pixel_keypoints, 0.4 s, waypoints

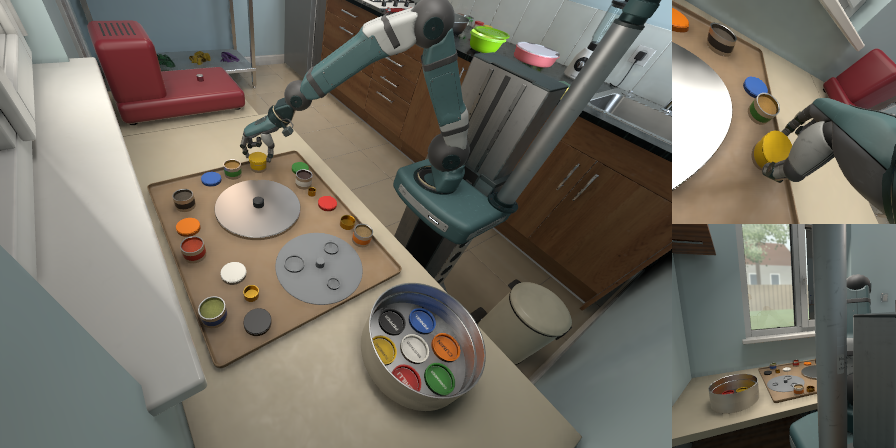R -244 -210 962, -15 69 71, -98 -18 -3, 33, tips 15 13 124, 15 78 125, 6 45 63. Base. Camera 626, 14 -69 -71

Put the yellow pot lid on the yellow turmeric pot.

R420344499429399499414395500t500498500i500501500m500500500 B500500500
